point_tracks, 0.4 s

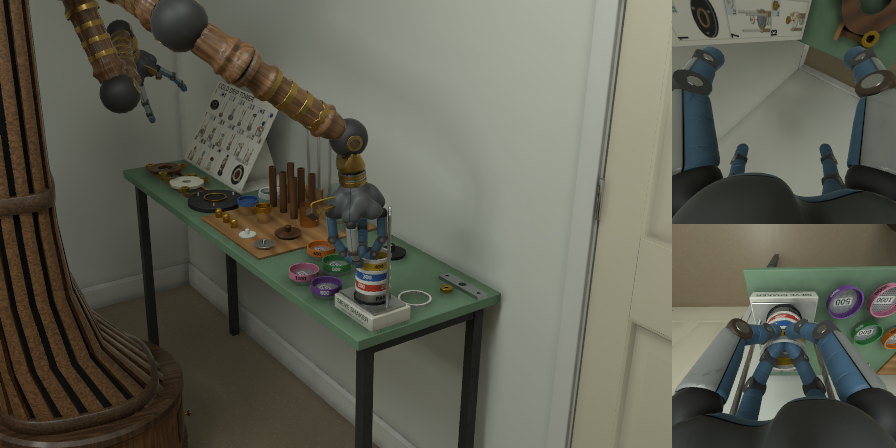R 54 73 1952, 10 89 44, 20 -45 87, 13, tips 0 -19 178, 17 -2 178, -1 14 178, -13 1 179. L -620 -437 2958, 18 56 81, 12 81 -58, 195, tips 0 110 179, 110 0 179, 0 -110 179, -110 0 179. Base. Camera 951, 0 -93 -37
0: (354.6, 207.1, 1.900)
1: (358.2, 259.4, 1.938)
2: (360.8, 252.3, 1.967)
3: (0.000, -0.019, 0.178)
4: (0.017, -0.002, 0.178)
5: (-0.001, 0.014, 0.178)
6: (-0.013, 0.001, 0.179)
10: (137.9, 68.4, 2.861)
11: (150.7, 116.8, 2.896)
12: (151.2, 70.8, 3.021)
13: (0.000, 0.110, 0.179)
14: (0.110, 0.000, 0.179)
15: (0.000, -0.110, 0.179)
16: (-0.110, 0.000, 0.179)
base: (0.000, 0.000, 0.000)

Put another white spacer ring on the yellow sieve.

0: (354.0, 199.7, 1.892)
1: (357.2, 253.4, 1.926)
2: (360.6, 244.2, 1.963)
3: (0.000, -0.021, 0.178)
4: (0.021, 0.000, 0.178)
5: (-0.001, 0.021, 0.179)
6: (-0.022, 0.000, 0.179)
10: (137.8, 68.4, 2.861)
11: (150.7, 116.8, 2.896)
12: (151.1, 70.8, 3.021)
